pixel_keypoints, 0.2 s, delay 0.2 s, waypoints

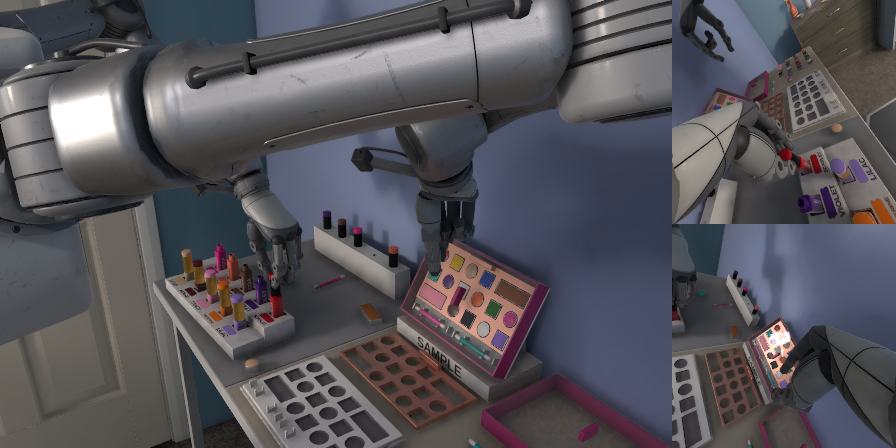R 137 45 809, 3 92 39, 37 -37 85, 14, tips 15 30 134, 17 72 136, 7 47 80, -11 43 71. L -108 91 1056, 3 92 40, -71 -26 65, 14, tips 16 -34 134, 26 -64 136, 7 -64 135, -11 -43 71. Camera 614, -3 -92 -39

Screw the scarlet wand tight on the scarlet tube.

R605422499597557497604540502t500500500i500499500m500500500r500500500 L433482501435571501441581500t500498500i500501499m500504500r500500500
